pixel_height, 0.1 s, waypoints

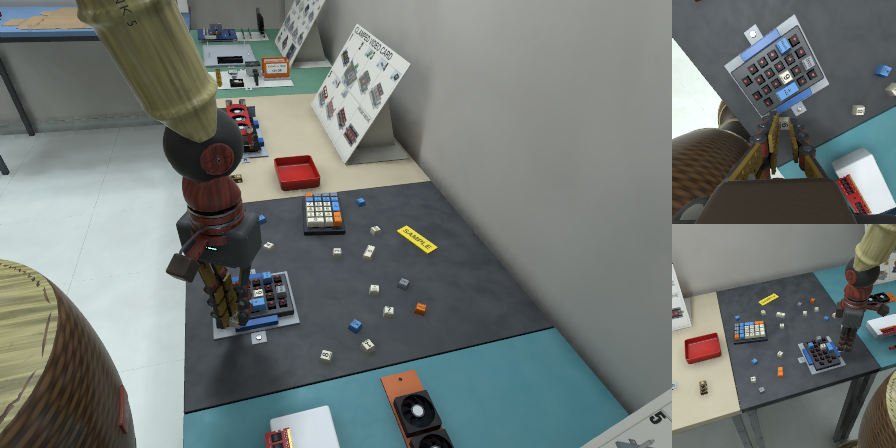R -129 483 386, 1 100 -1, 97 -1 -24, 14. Camera 552, 3 62 78, 100 -5 0

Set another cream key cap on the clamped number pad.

R243281074501448501496
